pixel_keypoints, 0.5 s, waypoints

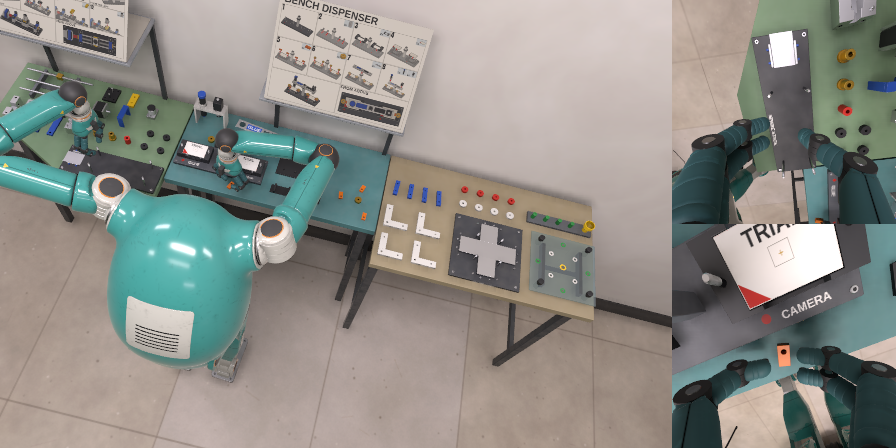R -358 -140 1906, -12 49 87, 84 51 -17, 24, tips 0 -21 130, 12 20 130, -12 20 131. L -757 -248 1758, -13 47 87, 39 -79 48, 30, tips 0 24 146, 12 -23 146, -12 -23 146. Base. Camera 2462, 13 -47 -87

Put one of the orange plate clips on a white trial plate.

R393412511391439510399446511t500505500i500496501m500495500 L249345500263374499255387501t500500500i500500500m500500500 B500500500
